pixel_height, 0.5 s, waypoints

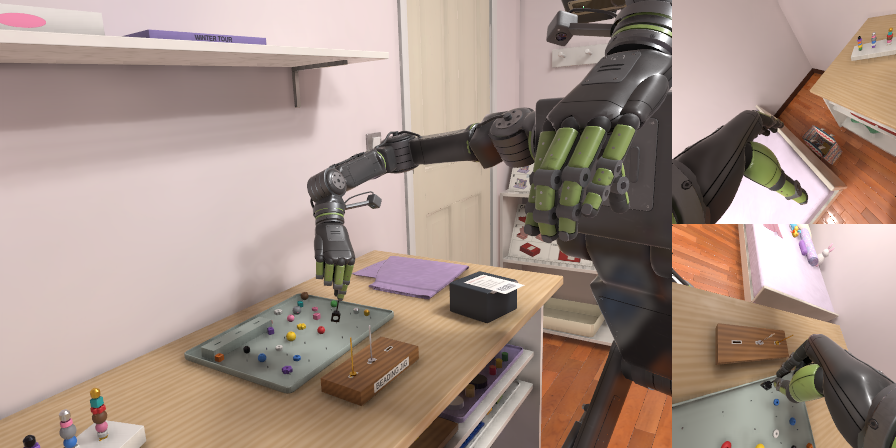R -19 368 997, -14 99 4, 22 7 -97, 0, tips 15 38 124, 17 53 126, 7 43 71, -10 41 63, -22 39 57. L 213 108 459, 0 100 0, 85 0 53, 96, tips 15 12 123, 21 -106 124, 4 -106 125, -13 -107 122, -28 -104 102. Base. Camera 511, -2 22 97, 100 7 0

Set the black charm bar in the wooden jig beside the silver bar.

R375294138499436507500t500502499i500497499m500500500r500500500l500500500 L581210403500500500500 B500500500
